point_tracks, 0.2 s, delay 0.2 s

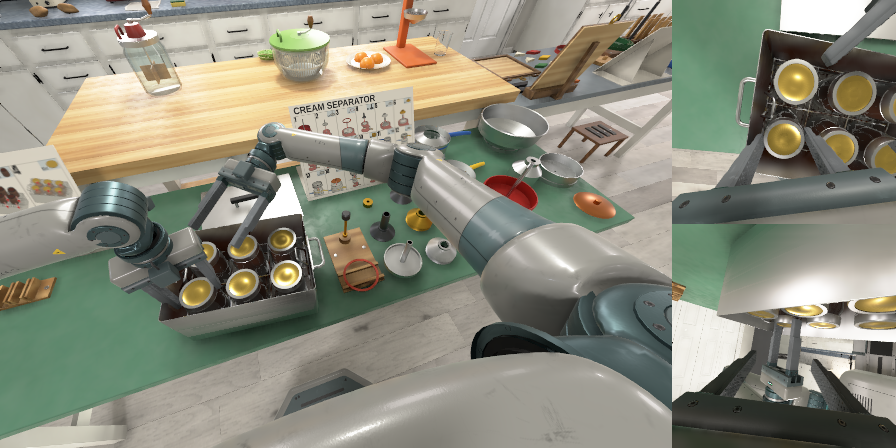R -253 17 536, -41 85 -34, 91 33 -25, 100. L -299 145 545, -1 61 79, 85 -42 33, 73. Base. Camera 653, 0 -61 -79
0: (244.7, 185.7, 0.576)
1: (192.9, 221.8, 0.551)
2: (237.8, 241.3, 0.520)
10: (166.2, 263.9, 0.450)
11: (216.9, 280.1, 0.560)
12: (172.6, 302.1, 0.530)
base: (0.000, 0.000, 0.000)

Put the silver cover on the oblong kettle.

0: (244.7, 185.6, 0.576)
1: (192.9, 221.7, 0.551)
2: (237.8, 241.2, 0.520)
10: (164.7, 263.0, 0.447)
11: (219.5, 277.9, 0.559)
12: (167.6, 303.5, 0.524)
